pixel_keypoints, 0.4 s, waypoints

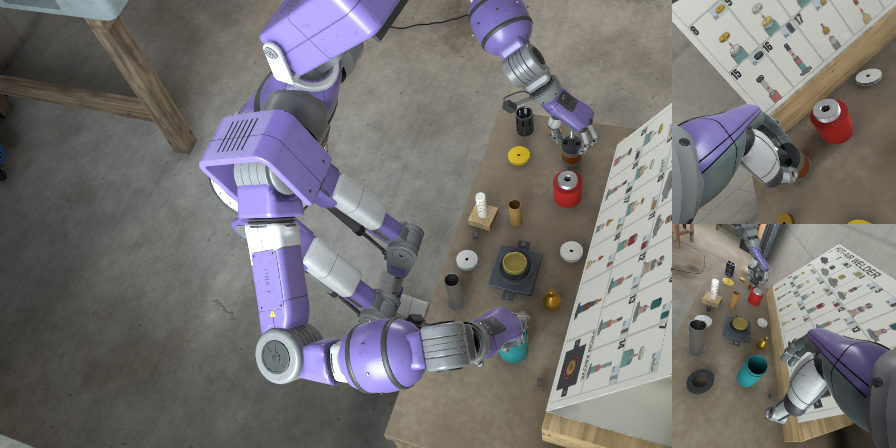R 283 212 1417, 24 51 82, 75 -63 17, 72, tips 15 3 124, 24 90 126, 7 90 126, -10 40 66. L 509 -174 1744, 25 52 81, -83 -32 46, 34, tips 15 -22 124, 24 -70 125, 6 -70 125, -10 -41 61. Base. Camera 1527, -23 -52 -82

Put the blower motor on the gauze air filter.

R654635500639705500679652500t500500500i500500500r500500500 L732310478724360478741369481t503470491i498516496m499515495r500498495 B500500500
